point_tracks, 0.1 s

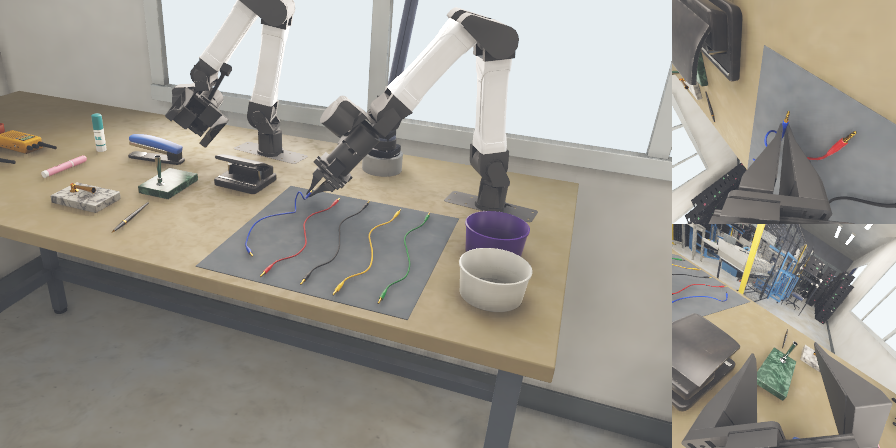R -323 -249 1451, -14 56 -81, -75 -60 -28, 75. L -54 -71 1367, -67 68 30, 73 68 10, 5. Camera 1433, 3 -89 -46
0: (212.4, 96.1, 1.549)
1: (213.1, 129.4, 1.465)
2: (180.1, 103.1, 1.438)
10: (347.5, 151.9, 1.331)
11: (314.7, 194.7, 1.368)
12: (306.3, 186.8, 1.366)

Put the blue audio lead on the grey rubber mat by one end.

10: (349.6, 153.6, 1.344)
11: (315.2, 194.0, 1.382)
12: (308.8, 187.7, 1.380)
